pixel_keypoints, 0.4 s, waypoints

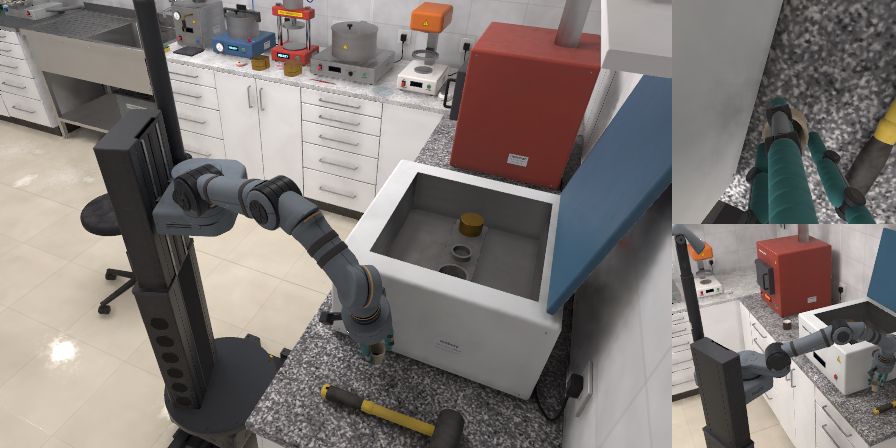R 93 292 1101, 17 60 79, 59 58 -56, 46. Base. Camera 978, 2 -79 -61

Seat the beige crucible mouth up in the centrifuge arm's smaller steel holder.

R520563410521594417537623416 B500500500
